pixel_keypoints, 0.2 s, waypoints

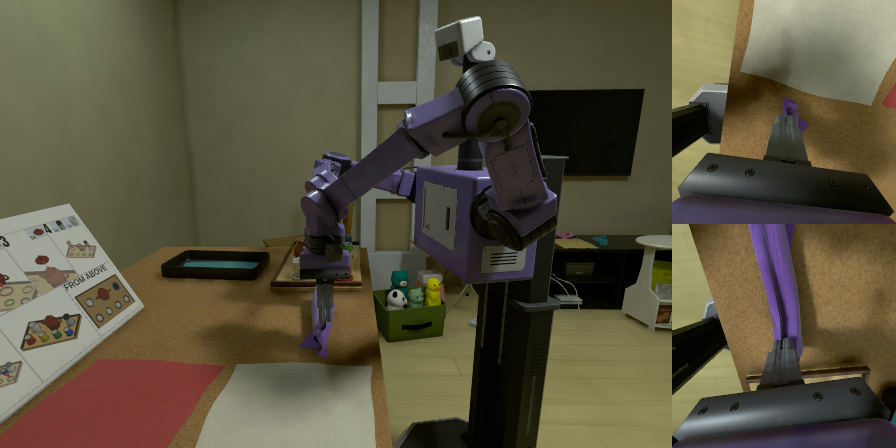R -26 123 925, 1 99 16, -100 1 -2, 2. L -20 176 734, 1 100 6, -100 1 -3, 2. Base. Camera 410, -1 -98 -22

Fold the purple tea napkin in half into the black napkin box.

R496512507502583503490584504 L494549506487641503501641502 B500500500
